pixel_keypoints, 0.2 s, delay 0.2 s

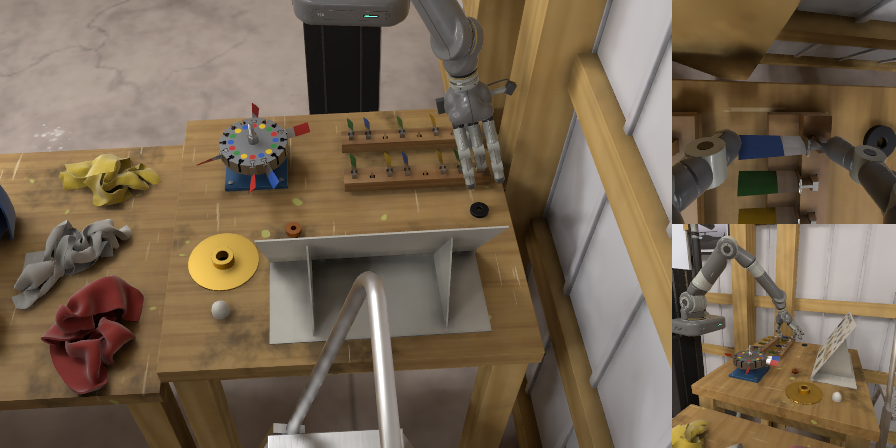R 310 -159 1623, 26 75 61, 2 63 -78, 68, tips 0 -47 176, 30 99 175, 0 44 178, -30 95 176. Base. Camera 1217, -3 -63 -77

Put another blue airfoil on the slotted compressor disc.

R624294476629353473632381480t500511498i500500500m500482497r500500500
